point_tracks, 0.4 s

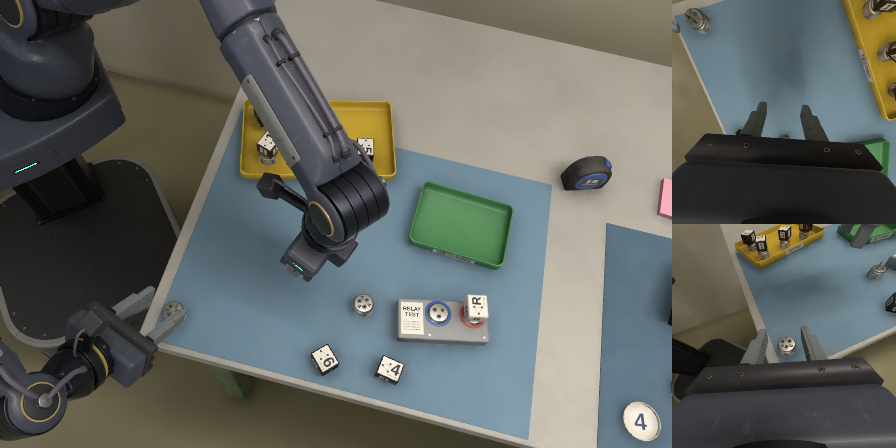R -251 119 819, 44 -38 81, 83 53 -20, 48. L -43 43 822, -25 30 92, 55 -74 39, 48. Camera 865, 6 -43 -90
0: (95.7, 353.0, 0.721)
1: (142.9, 292.7, 0.825)
2: (178.9, 318.7, 0.812)
10: (325.0, 228.7, 0.712)
11: (318.8, 235.0, 0.835)
12: (291.7, 270.9, 0.809)

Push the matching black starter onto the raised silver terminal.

0: (95.8, 353.2, 0.721)
1: (142.8, 292.7, 0.825)
2: (178.8, 318.7, 0.812)
10: (325.3, 293.2, 0.684)
11: (337.3, 301.4, 0.805)
12: (298.6, 330.6, 0.784)
